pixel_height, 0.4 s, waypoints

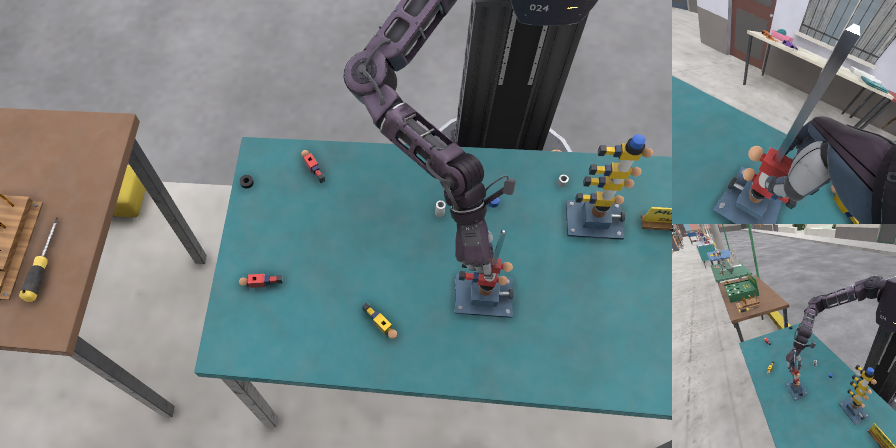R 197 1222 525, 33 94 -4, -12 0 -99, 19, tips 13 18 104, 12 63 106, 6 36 59, -9 35 52, -18 33 46. Base. Camera 1394, -7 89 45, 100 8 0

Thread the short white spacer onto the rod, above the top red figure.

R474245205500498500516t500489500i500509500m499501503r500499503l501499503
